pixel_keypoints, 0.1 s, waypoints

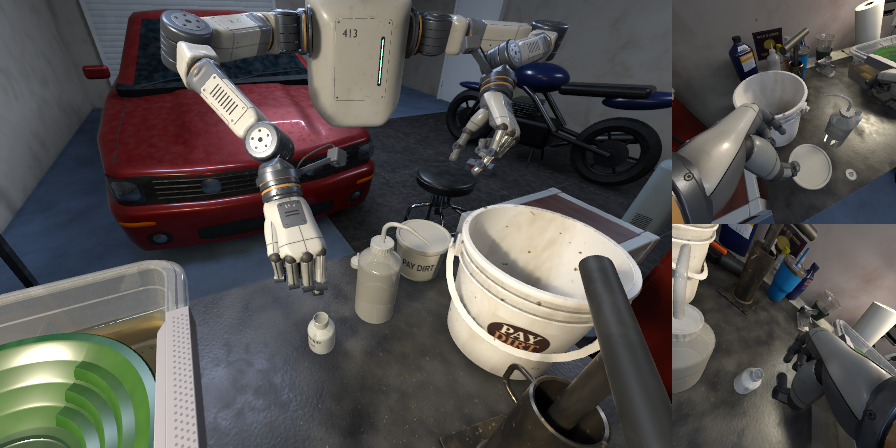R -39 95 466, 4 88 47, 37 43 -82, 8, tips 18 30 106, 18 63 108, 6 43 74, -10 40 66, -21 39 59. L 254 -122 587, -51 79 34, -33 -55 77, 31, tips 15 -15 125, 15 -79 126, 6 -44 74, -10 -40 66, -22 -39 60. Camera 497, 2 -82 -58

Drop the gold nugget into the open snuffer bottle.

R453453490460560475467575462t500499500i500501499m500500500r500500500l500500499 L672320499621399496636412503t500500500i500500500m500500500r500499499l500500500
